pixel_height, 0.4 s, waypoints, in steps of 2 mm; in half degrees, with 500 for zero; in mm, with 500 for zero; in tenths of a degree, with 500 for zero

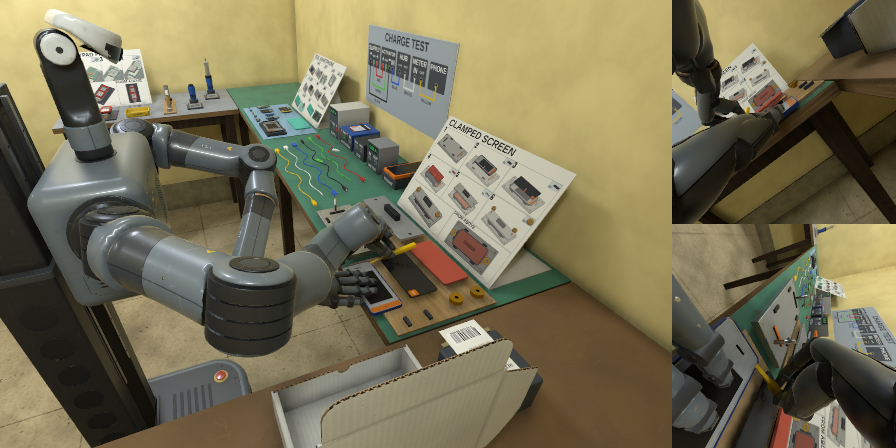R 128 556 731, 63 76 15, -24 0 97, 3, tips 16 35 123, 24 56 125, 6 53 124, -14 43 57. L 3 633 601, 34 93 13, -87 37 -34, 28, tips 57 -103 74, 33 -142 97, 6 -153 102, -22 -144 97. Base. Camera 1398, 0 55 84, 100 0 0

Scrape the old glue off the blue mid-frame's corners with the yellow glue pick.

R388250420500500500497t507534483i498478489m500485491r500500500 L336314379499500504497t500500500i500500496m499507507r500501501
